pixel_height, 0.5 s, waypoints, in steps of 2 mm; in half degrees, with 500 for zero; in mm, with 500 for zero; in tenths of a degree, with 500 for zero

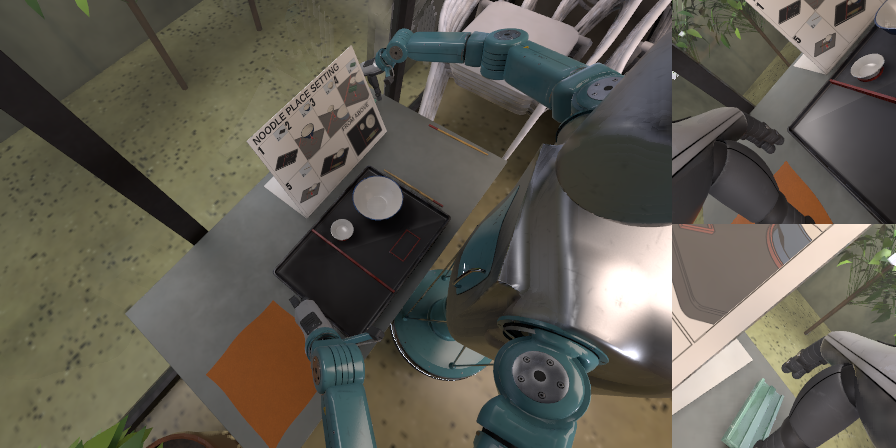R 47 826 861, 0 100 0, -90 0 43, 96, tips 15 -10 124, 21 100 126, 4 104 126. L -86 726 80, 0 100 0, 64 0 -77, 96, tips 15 12 123, 21 -106 124, 4 -106 125. Base. Camera 1681, -6 91 40, 100 6 0

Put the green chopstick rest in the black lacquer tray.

R363099410500500500500t500500500i500504499m500500500 B500500500
